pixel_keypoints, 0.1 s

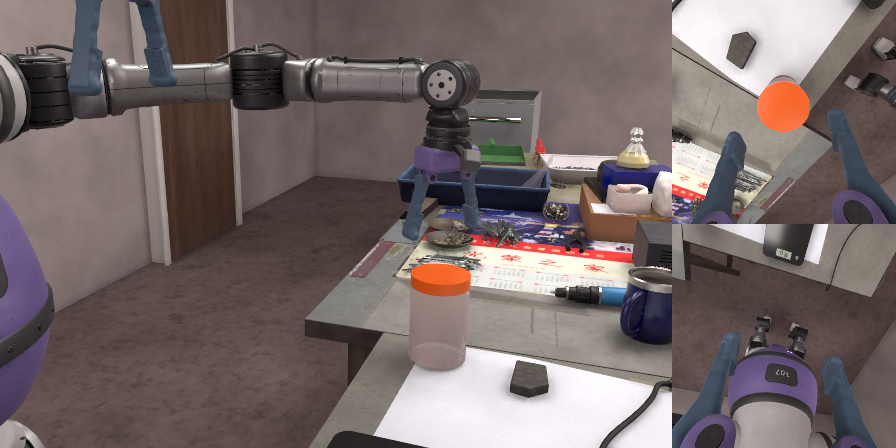R -200 -140 602, 0 96 28, -34 27 -90, 100. L 160 3 941, -1 96 28, -89 13 -45, 100. Camera 1240, 0 -96 -28

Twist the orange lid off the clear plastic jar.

R279109500 L608385500572511500636494500
